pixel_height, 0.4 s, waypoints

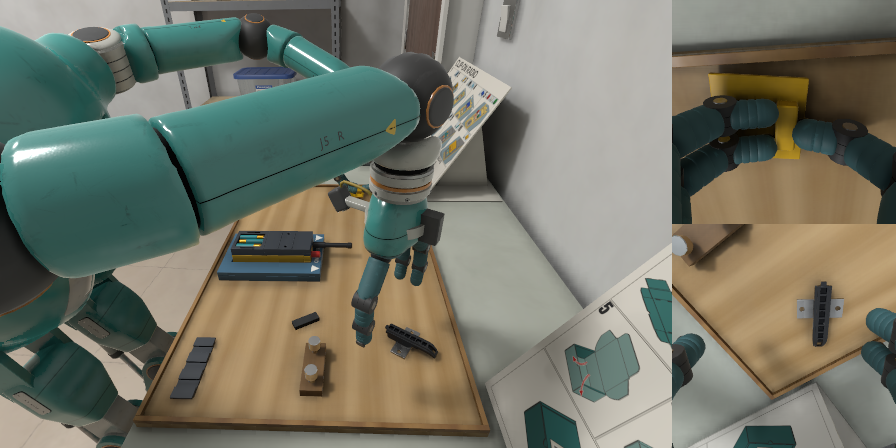R 58 310 318, -1 100 1, 55 0 84, 102, tips 0 -60 145, 12 59 147, -12 59 147. L 51 414 799, 0 100 0, 99 0 -15, 8, tips 0 14 129, 12 -11 130, -12 -11 130. Base. Camera 430, -1 54 84, 100 2 0

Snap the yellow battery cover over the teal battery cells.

R399305115499503499499t500501501i500500500m500499500 L358191015500500500492t500496498i500504499m500503499 B500500500
